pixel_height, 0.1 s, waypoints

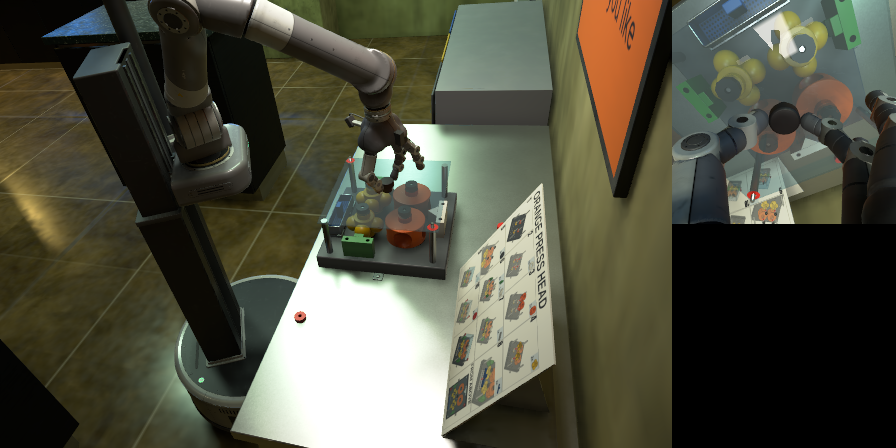R 30 681 986, 3 100 4, 72 -5 70, 35, tips 0 -29 176, 30 94 176, 0 29 178, -30 94 176. Base. Camera 863, -9 63 77, 99 14 0

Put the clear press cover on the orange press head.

R386175191500500500513t500489500i500514493m500509500r500514493 B500500501
